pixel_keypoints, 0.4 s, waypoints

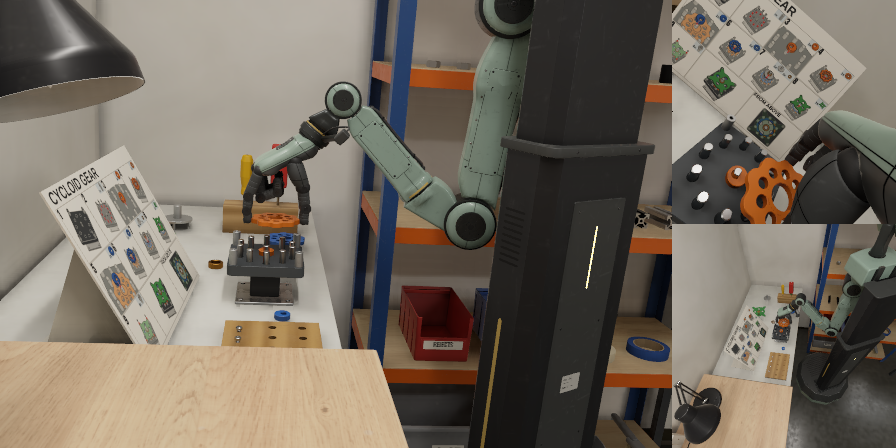R -121 -17 1343, -7 96 27, -99 -3 -14, 63, tips 20 0 149, 20 109 151, 8 54 76, -13 51 67. Base. Camera 487, 7 -96 -26

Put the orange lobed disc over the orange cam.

R435411463449505462413503465t500509501i501491501m500500500r500500500 B500500500
